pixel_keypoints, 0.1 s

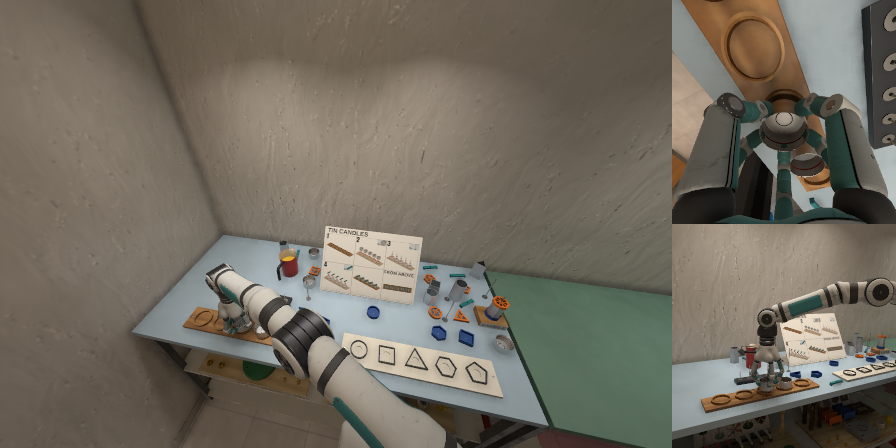R -365 372 859, 0 81 59, 100 -1 1, 52, tips 0 -34 146, 33 -11 146, 20 27 146, -20 28 146, -32 -11 146. Base. Camera 1709, 0 -81 -59

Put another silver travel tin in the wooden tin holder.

R397617507398645506413645506t500510497i486504495m492488495r508487495l514505495 B500500500
